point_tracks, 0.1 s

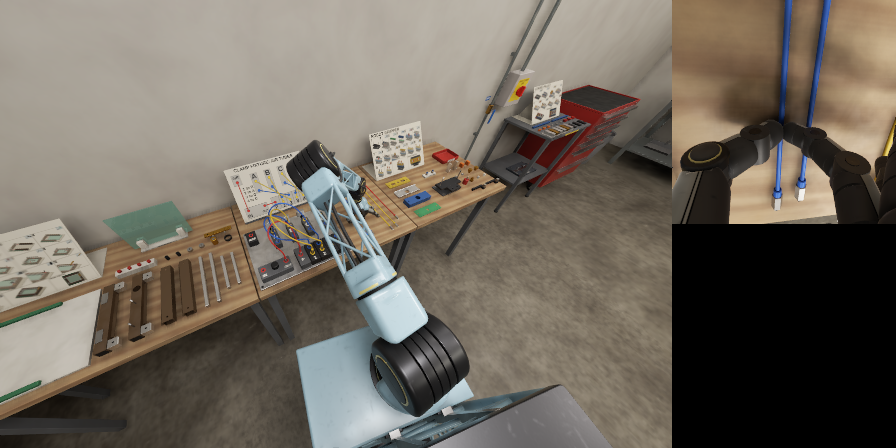R 125 -17 1281, 13 60 79, 87 -45 19, 0, tips 0 -12 175, 30 115 165, 0 7 177, -30 110 168. Base. Head -17 49. Camera 1835, 0 -66 -75
0: (355.9, 205.9, 1.186)
1: (355.7, 220.7, 1.279)
2: (358.8, 219.1, 1.283)
3: (0.000, -0.012, 0.175)
4: (0.030, 0.115, 0.165)
5: (0.000, 0.007, 0.177)
6: (-0.030, 0.110, 0.168)
base: (0.000, 0.000, 0.000)
head: (-0.301, 0.850)

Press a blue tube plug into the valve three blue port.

0: (356.7, 207.6, 1.184)
1: (356.5, 222.3, 1.277)
2: (359.5, 220.7, 1.281)
3: (0.000, -0.009, 0.174)
4: (0.030, 0.116, 0.164)
5: (0.000, 0.001, 0.175)
6: (-0.030, 0.111, 0.168)
base: (0.000, 0.000, -0.001)
head: (-0.298, 0.850)
